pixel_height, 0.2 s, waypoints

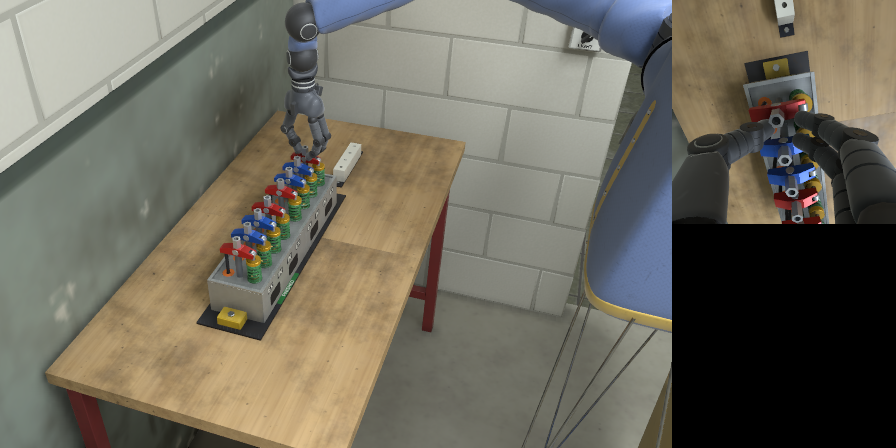R -79 957 1632, 1 100 -1, 84 -1 -54, 22, tips 0 -23 177, 15 22 178, -15 22 178. Base. Camera 1162, 0 60 80, 100 0 0

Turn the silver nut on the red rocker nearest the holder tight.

R309145204500500501501t500497500i500500500m500500500 B500500500
